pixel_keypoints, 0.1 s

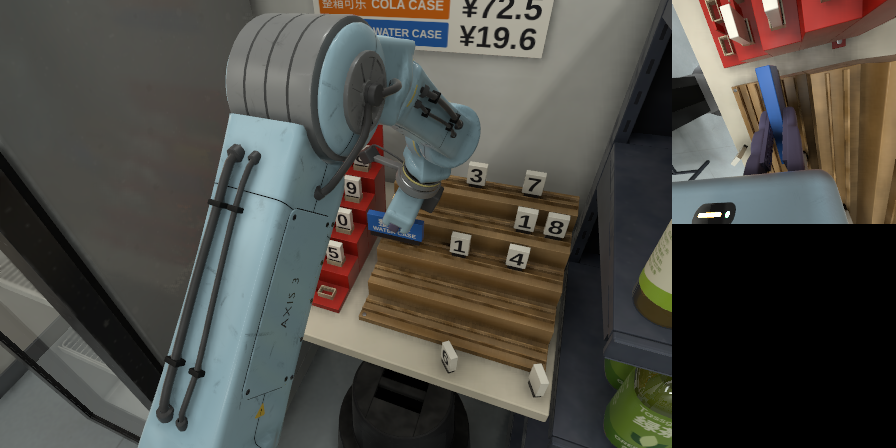R 107 -9 760, -21 61 77, 40 -66 63, 11. Base. Camera 678, -11 -72 -69

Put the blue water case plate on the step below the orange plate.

R548415493525497496530482492 B500500500
